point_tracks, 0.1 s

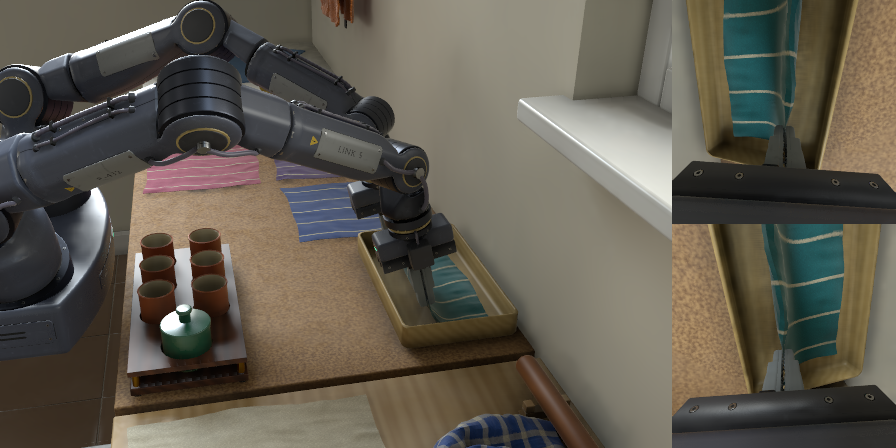R 136 109 1164, 23 85 48, 95 -29 6, 2. L 101 29 1321, 22 85 48, -96 29 -6, 2. Base. Camera 676, -1 -89 -45
0: (409.7, 228.0, 1.107)
1: (417.4, 296.9, 1.163)
2: (431.1, 292.6, 1.164)
10: (379.9, 179.0, 1.264)
11: (387.6, 241.9, 1.320)
12: (399.6, 238.2, 1.322)
base: (0.000, 0.000, 0.000)

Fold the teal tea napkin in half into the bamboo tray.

0: (407.3, 233.9, 1.111)
1: (412.3, 303.0, 1.167)
2: (424.8, 299.5, 1.169)
10: (378.6, 184.3, 1.269)
11: (383.8, 247.3, 1.324)
12: (394.8, 244.4, 1.326)
